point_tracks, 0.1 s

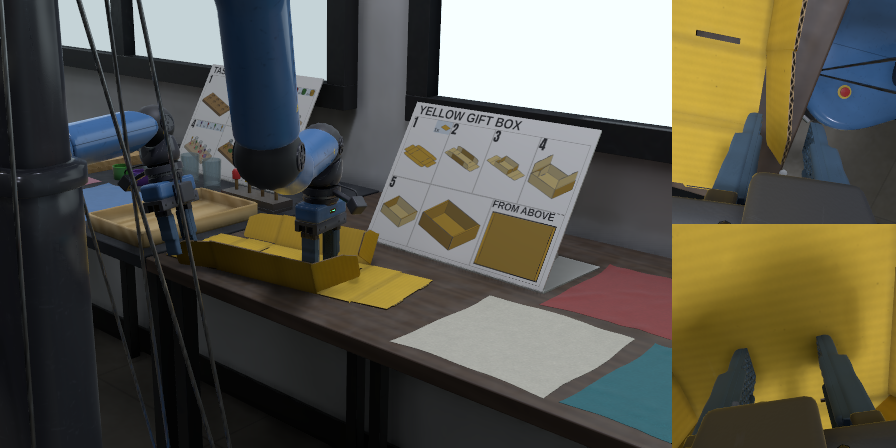R -27 75 1614, 0 96 29, 55 -24 80, 51. L -282 39 1633, 21 97 14, -54 24 -81, 34. Base. Camera 553, 1 -96 -29
0: (320.0, 200.7, 1.579)
1: (308.9, 270.1, 1.586)
2: (330.8, 259.3, 1.642)
10: (165.8, 180.6, 1.616)
11: (170.9, 248.3, 1.611)
12: (191.2, 240.7, 1.655)
base: (0.000, 0.000, 0.000)

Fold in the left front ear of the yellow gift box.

0: (319.5, 207.0, 1.581)
1: (308.1, 276.3, 1.587)
2: (330.1, 265.3, 1.644)
10: (176.7, 176.1, 1.642)
11: (181.7, 242.7, 1.637)
12: (201.4, 235.5, 1.681)
